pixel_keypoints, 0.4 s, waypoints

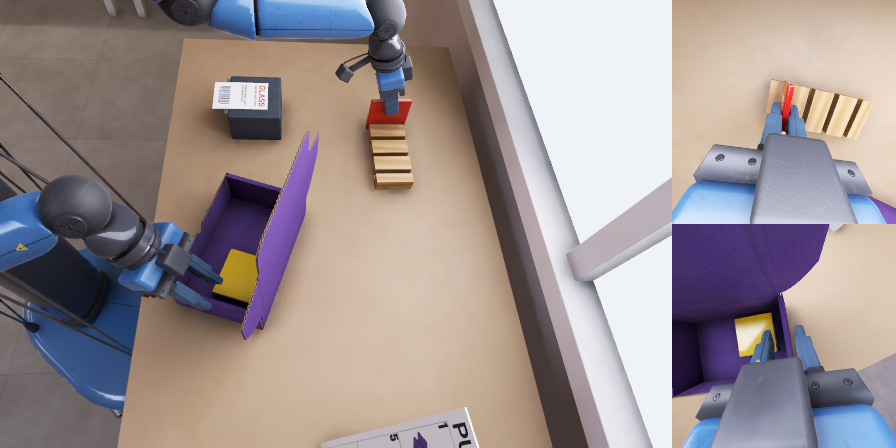R -200 102 658, 48 55 68, -27 83 -48, 32. L 120 -257 931, 17 45 88, 10 88 -47, 12. Base. Camera 769, 8 -47 -88

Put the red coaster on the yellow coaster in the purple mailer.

R309539500 L537227414543308425541296421 B500500500
